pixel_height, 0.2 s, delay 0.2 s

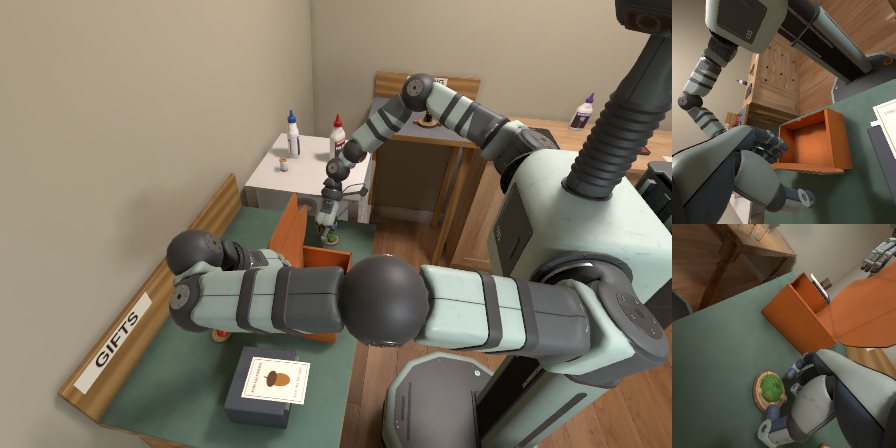R -13 701 729, 0 100 0, -37 0 -93, 25, tips 13 13 91, 13 65 91, 5 37 62, -9 34 55. L -128 507 388, -17 96 20, -82 -2 -57, 57, tips 13 -5 105, 18 -74 105, 4 -74 105, -10 -75 102. Base. Camera 714, 1 67 75, 100 -1 0

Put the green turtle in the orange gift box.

R330237011500500500495t500505500i500496500m500500500r500501500 L264287207500500500501t500501500i500499500m500500500r500500500 B500500500
